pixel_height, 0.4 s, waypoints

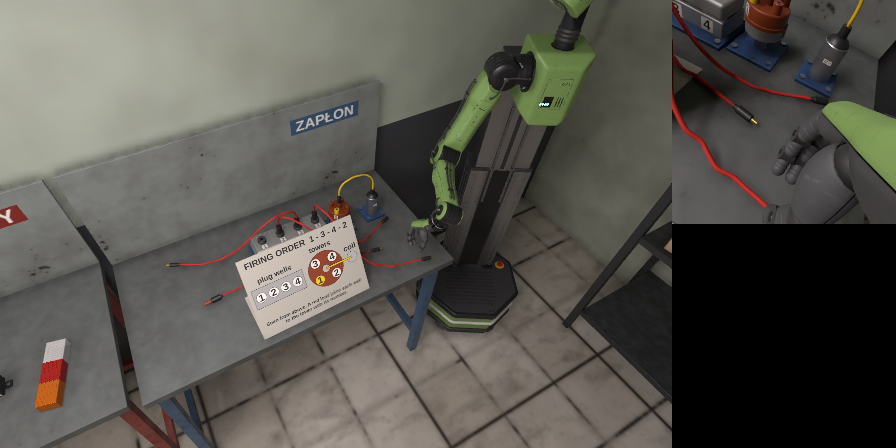R 284 1230 989, -7 96 -26, -48 19 86, 28, tips 15 26 124, 24 68 125, 6 69 125, -10 40 66. Base. Camera 1348, -1 75 67, 100 1 0

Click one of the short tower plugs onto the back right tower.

R423251067522519487501t500500500i500500500m500500500r500500500 B500500500
